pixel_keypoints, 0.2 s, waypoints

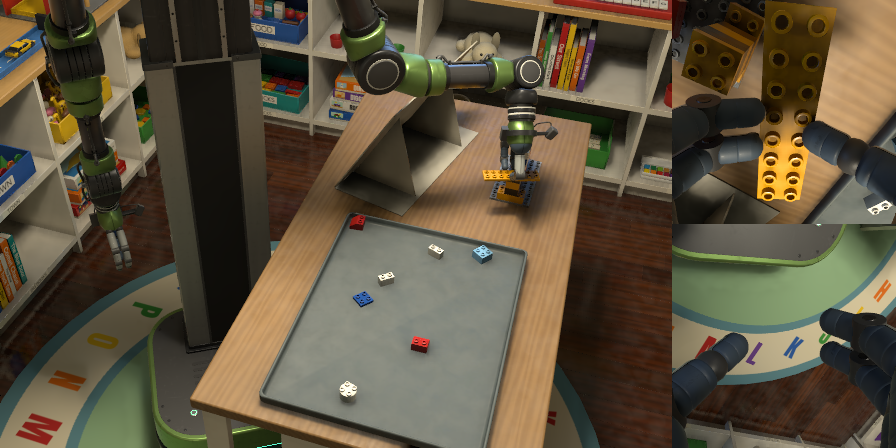R -536 88 1974, 15 93 34, 40 26 -88, 45, tips 0 -32 145, 12 30 147, -12 30 147. L 402 -112 1816, -2 74 67, 2 67 -74, 21, tips 0 19 129, 12 -19 130, -12 -19 130. Base. Camera 1989, 1 -76 -65

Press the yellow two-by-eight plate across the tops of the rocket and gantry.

R274484500284544502288558498t500499500i500500500m500500500 L686347514679415517673407510t500495497i500503499m500504499
